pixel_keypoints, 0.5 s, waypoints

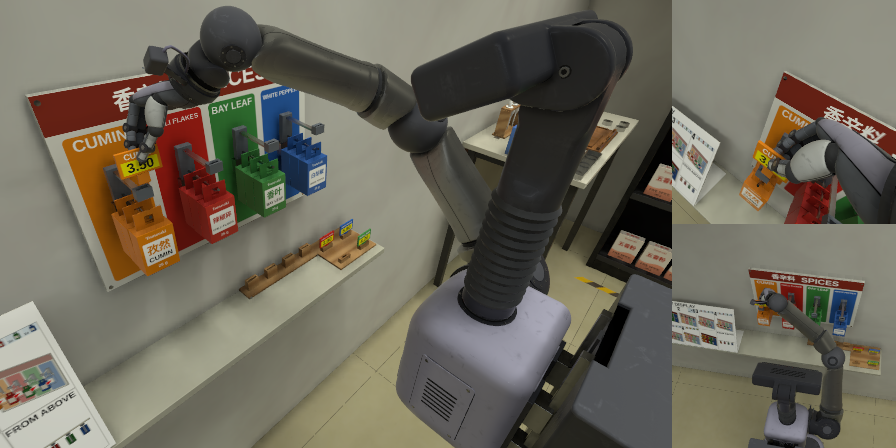R -267 -97 536, -35 91 22, -79 -41 46, 0, tips 13 33 104, 18 47 105, 3 45 105, -10 44 102. Base. Camera 1522, 4 -81 -58

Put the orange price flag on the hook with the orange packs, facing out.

R321264500303398506296391502t501506498i500497499m500499500r500499500 B500500500
